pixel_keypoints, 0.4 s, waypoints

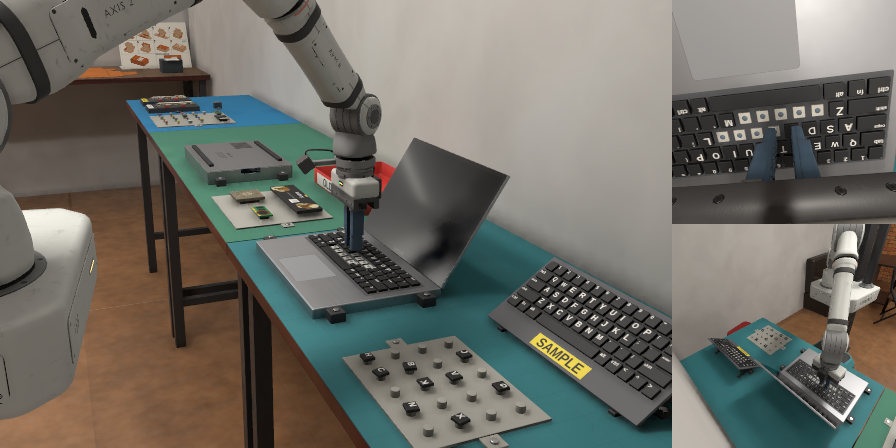R 31 30 1200, -1 95 31, -34 -30 89, 15. Base. Camera 1256, 1 -95 -32

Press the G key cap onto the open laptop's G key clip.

R552442385550560382551544396 B500500500
